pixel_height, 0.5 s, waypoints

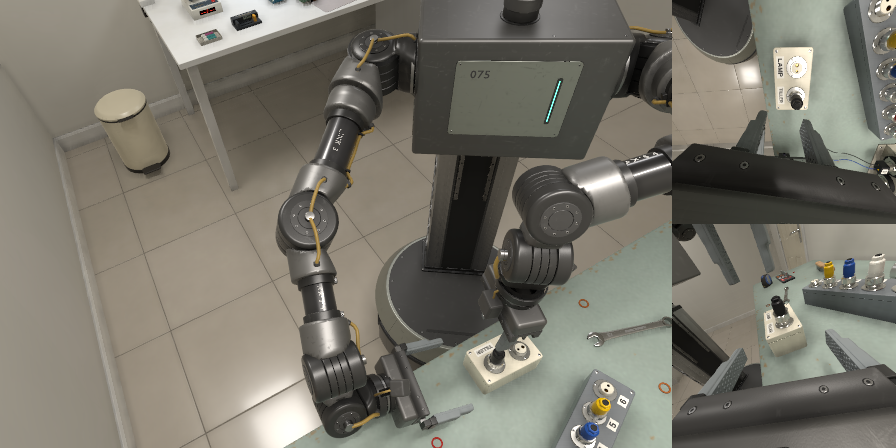R 137 819 320, 92 24 31, 29 9 -95, 110. L 210 731 362, -6 100 1, 19 2 -98, 47. Base. Camera 885, -6 77 64, 100 8 0

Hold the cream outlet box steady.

R460373066490486498500 L507337152499499493500
